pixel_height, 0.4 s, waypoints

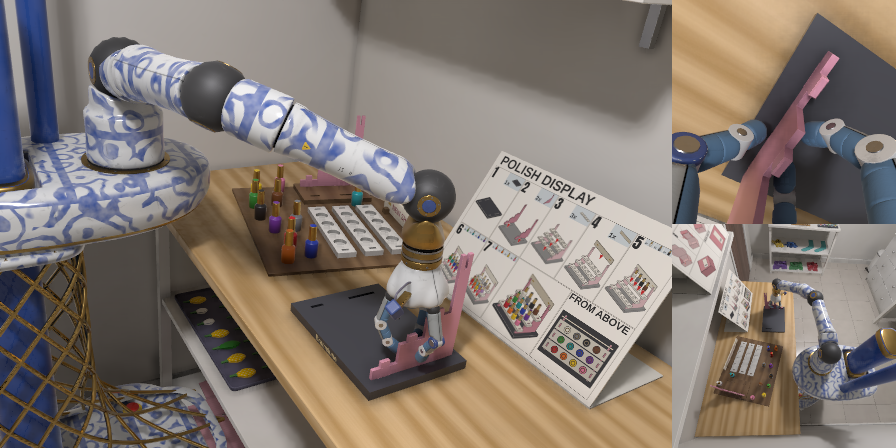R 172 566 792, 5 100 1, -52 2 86, 29, tips 0 -24 147, 19 12 147, -19 11 146. Base. Camera 626, 4 42 90, 100 -10 0

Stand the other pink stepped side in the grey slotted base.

R412338072500500500501t500501500i501500500m499500500 B500500500
